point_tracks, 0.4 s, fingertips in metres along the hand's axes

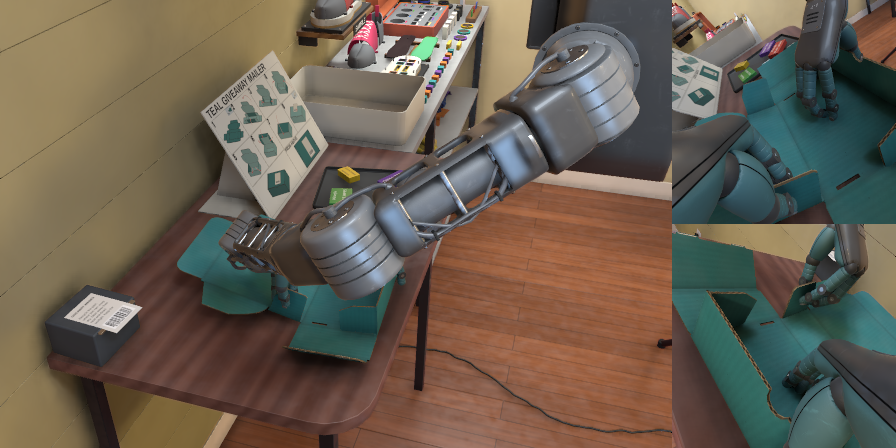R 78 123 1449, 7 84 55, -97 18 -15, 91, tips 16 -8 123, 20 97 127, 4 99 124, -12 96 122. L -91 140 1357, 6 86 51, -26 50 -82, 0, tips 14 -39 124, 21 -52 125, 5 -53 125, -13 -52 122. Base. Camera 1741, -2 -84 -54
0: (371.3, 234.7, 1.383)
1: (400.4, 278.6, 1.457)
2: (347.3, 289.5, 1.440)
3 thumb: (0.016, -0.008, 0.123)
4 index: (0.020, 0.097, 0.127)
5 middle: (0.004, 0.099, 0.124)
6 ring: (-0.012, 0.096, 0.122)
10: (280.5, 243.7, 1.296)
11: (285.0, 300.7, 1.349)
12: (288.3, 294.4, 1.366)
13 thumb: (0.014, -0.039, 0.124)
14 index: (0.021, -0.052, 0.125)
15 middle: (0.005, -0.053, 0.125)
16 ring: (-0.013, -0.052, 0.122)
base: (0.000, 0.000, 0.000)

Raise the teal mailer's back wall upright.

0: (369.0, 239.8, 1.390)
1: (399.7, 282.0, 1.463)
2: (348.7, 294.6, 1.449)
3 thumb: (0.015, -0.003, 0.124)
4 index: (0.020, 0.101, 0.126)
5 middle: (0.004, 0.100, 0.125)
6 ring: (-0.012, 0.095, 0.122)
10: (310.7, 245.4, 1.284)
11: (295.8, 299.4, 1.340)
12: (298.9, 293.3, 1.357)
13 thumb: (0.019, -0.063, 0.114)
14 index: (0.020, -0.039, 0.120)
15 middle: (0.004, -0.048, 0.123)
16 ring: (-0.012, -0.047, 0.120)
